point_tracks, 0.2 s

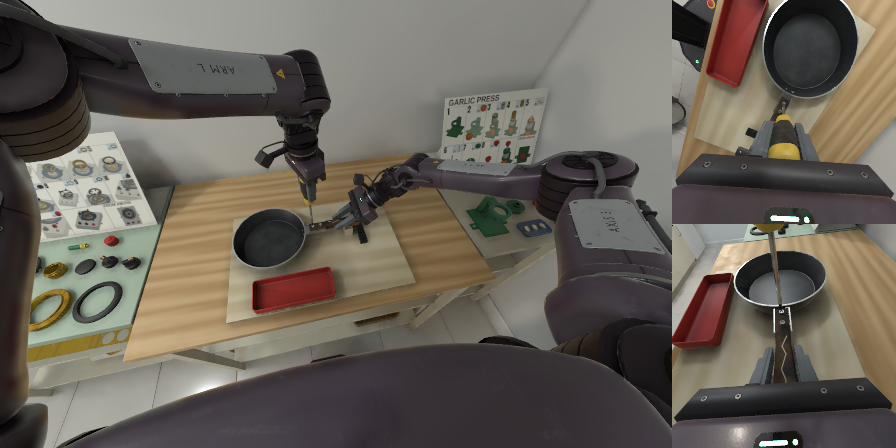R 6 -8 705, -75 51 41, -21 -78 58, 29. L -72 -81 577, -1 60 80, -56 -67 49, 29. Base. Camera 632, 0 -60 -80
0: (368.0, 199.4, 0.655)
1: (338.7, 226.7, 0.691)
2: (335.4, 214.7, 0.719)
10: (301.7, 151.8, 0.481)
11: (302.5, 185.9, 0.589)
12: (311.8, 197.2, 0.565)
base: (0.000, 0.000, 0.000)

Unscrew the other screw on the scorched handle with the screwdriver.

0: (368.1, 199.4, 0.655)
1: (337.8, 223.0, 0.699)
2: (336.4, 218.1, 0.711)
10: (301.8, 151.9, 0.480)
11: (306.9, 188.7, 0.582)
12: (307.4, 194.3, 0.571)
